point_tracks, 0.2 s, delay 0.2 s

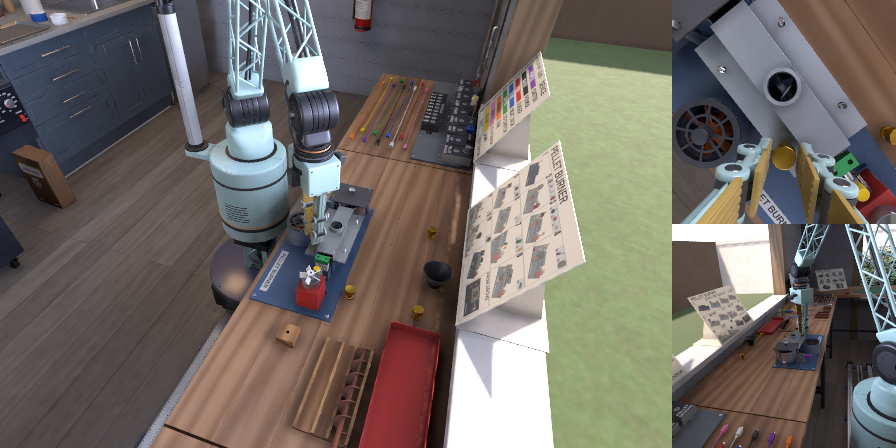R -58 19 1046, -3 75 66, 45 60 -66, 30. Base. Camera 823, 3 -75 -66
0: (312.8, 194.0, 0.967)
1: (309.2, 224.5, 1.063)
2: (316.9, 236.0, 1.030)
base: (0.000, 0.000, 0.000)

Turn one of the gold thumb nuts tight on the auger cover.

0: (318.9, 192.8, 0.971)
1: (314.6, 223.3, 1.067)
2: (322.5, 234.7, 1.034)
